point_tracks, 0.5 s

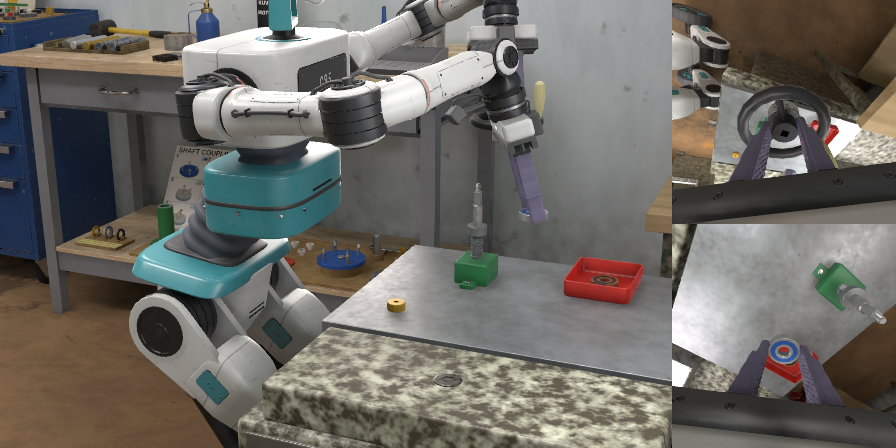R 324 -24 1678, 30 91 30, -4 -30 95, 45. L 325 -213 1956, 4 100 -7, 100 -4 4, 38. Base. Camera 648, -2 -95 -30
0: (514.7, 140.2, 1.643)
1: (537.0, 214.0, 1.648)
2: (528.2, 202.7, 1.709)
10: (501.6, 50.3, 1.965)
11: (519.9, 111.5, 1.957)
12: (489.7, 112.5, 1.955)
base: (0.000, 0.000, 0.000)

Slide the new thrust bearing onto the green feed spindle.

0: (470.8, 95.4, 1.691)
1: (491.8, 166.6, 1.701)
2: (485.9, 158.6, 1.753)
10: (500.8, 48.2, 1.965)
11: (509.6, 109.5, 1.956)
12: (499.0, 109.9, 1.955)
